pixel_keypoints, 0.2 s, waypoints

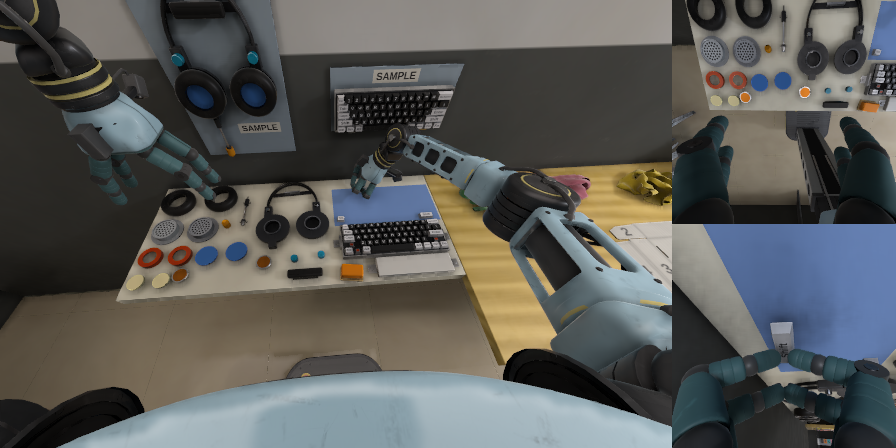R 62 -118 726, -47 42 78, -12 84 -52, 5, tips 18 -10 110, 19 11 110, -19 7 108, -19 -6 108. L -265 -59 352, 0 57 82, 100 -6 5, 112, tips 19 66 131, 19 -66 131, -19 -66 131, -19 66 131. Camera 557, 0 -57 -82

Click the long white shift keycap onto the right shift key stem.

R555419468530453464530458470t500502499i500496498m500499500r500501499 L266330500374439500288446500
